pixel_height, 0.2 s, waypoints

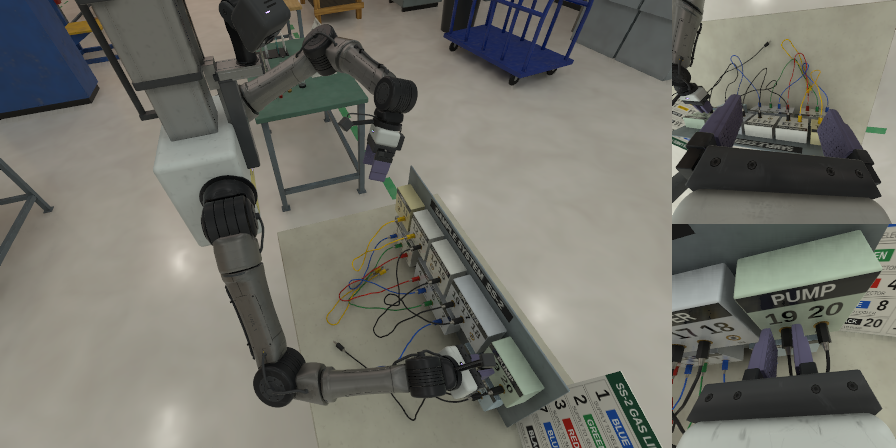R 286 797 249, 85 47 23, 26 1 -96, 22. L 63 509 641, -27 92 -29, -8 28 96, 94. Base. Camera 1033, -5 74 67, 100 6 0

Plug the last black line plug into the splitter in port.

R467363246500488499510 L373166524 B500500500
